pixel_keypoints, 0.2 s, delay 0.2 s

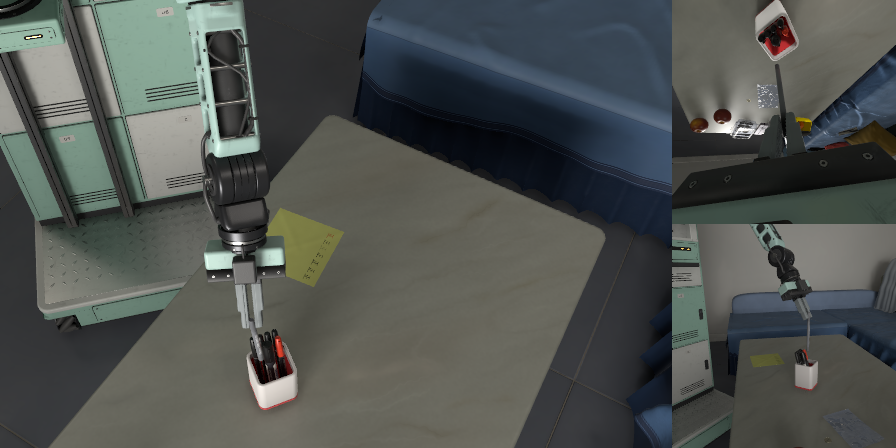R -125 139 1103, 5 93 37, 100 -7 3, 8. Camera 1693, 3 -61 -79

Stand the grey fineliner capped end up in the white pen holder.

R412544515413652515426651515
